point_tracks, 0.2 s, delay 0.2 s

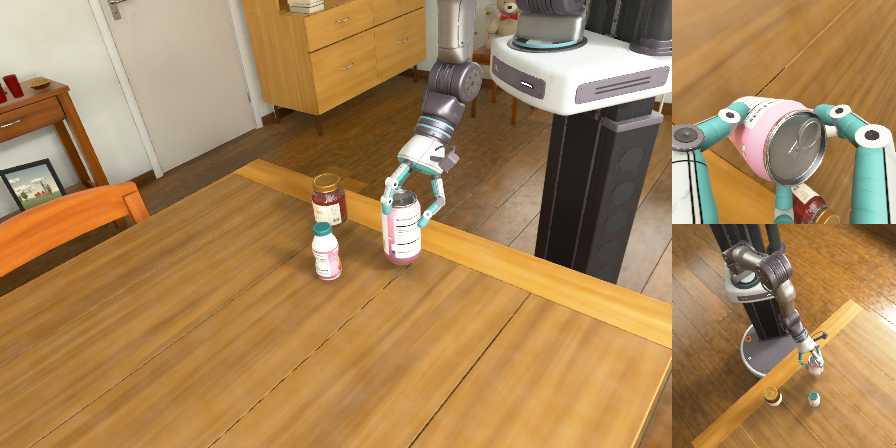R 105 -20 795, -38 92 9, -90 -39 18, 62, tips 0 -39 123, 30 17 122, -35 20 123. Camera 563, -12 -82 -56
0: (427.3, 142.7, 0.784)
1: (421.9, 220.5, 0.788)
2: (375.7, 201.3, 0.802)
3: (0.000, -0.039, 0.123)
4: (0.030, 0.017, 0.122)
5: (-0.035, 0.020, 0.123)

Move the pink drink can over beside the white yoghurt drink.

0: (427.2, 139.5, 0.780)
1: (417.6, 216.0, 0.786)
2: (379.4, 200.2, 0.798)
3: (0.000, -0.019, 0.118)
4: (0.008, 0.004, 0.114)
5: (-0.011, 0.006, 0.116)
